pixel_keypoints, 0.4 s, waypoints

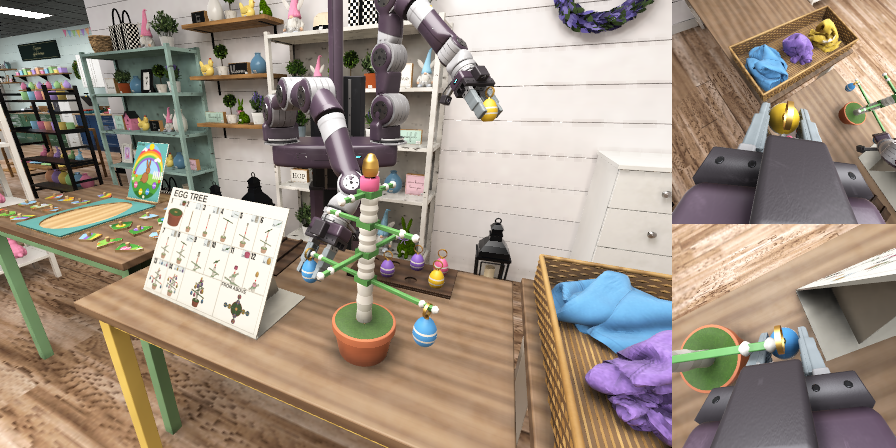R -59 109 762, -42 89 -15, -74 -24 63, 40. L 387 -286 840, 27 88 -40, -94 14 -33, 40. Base. Camera 1269, -1 -93 -36

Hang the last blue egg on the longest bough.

R503509487489585489473574481 L630282501642332502657331499 B500500500
